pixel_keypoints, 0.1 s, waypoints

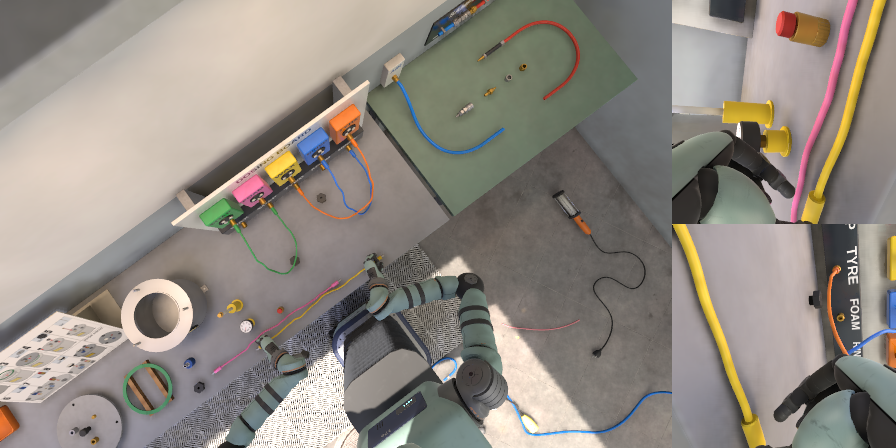R 149 129 1289, 43 -32 84, -60 -80 0, 14, tips 13 21 104, 13 58 105, 6 37 62. L -259 431 1277, -47 34 82, 59 81 -1, 13, tips 13 -22 105, 13 -58 106, 6 -37 62. Base. Camera 1323, -1 -6 -100

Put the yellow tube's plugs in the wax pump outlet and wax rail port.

R528573513542556512539547512t500500500i500501501m500500500 L437674513430686512424671512t500501499i500500500m500500500 B499501500
